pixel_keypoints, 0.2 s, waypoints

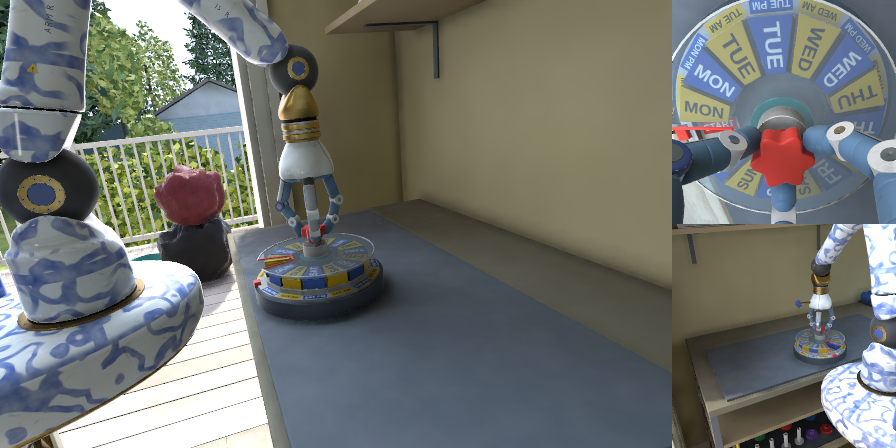R -37 10 663, 10 95 29, 91 2 -41, 32, tips 0 -25 146, 21 11 146, -20 12 145. Base. Camera 318, -10 -95 -29

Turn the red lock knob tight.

R468400500471503506484509496t500523489i472485483m526484484 B500500500
